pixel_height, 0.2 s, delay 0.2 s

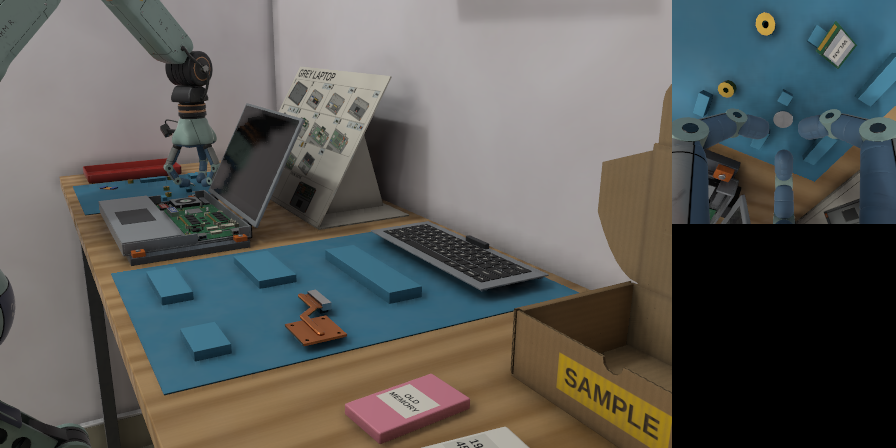R -311 325 1433, 0 100 -1, 90 0 43, 31, tips 0 -24 133, 20 11 133, -20 12 133. Base. Camera 345, 0 28 96, 100 2 0

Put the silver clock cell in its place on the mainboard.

R195192002500500500499t500500500i499500500m500500500 B500500500
